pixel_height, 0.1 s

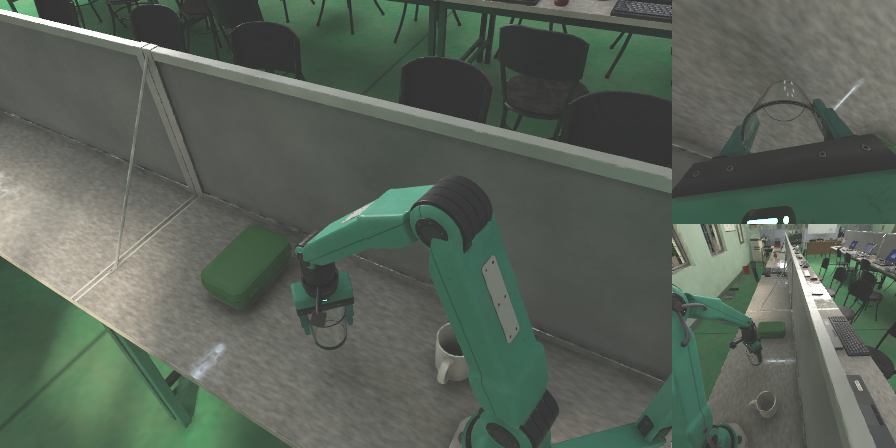R -96 840 586, 0 100 0, -98 0 -21, 78. Camera 929, -7 69 72, 100 9 0

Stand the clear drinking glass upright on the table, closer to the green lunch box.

R326319090500500500490
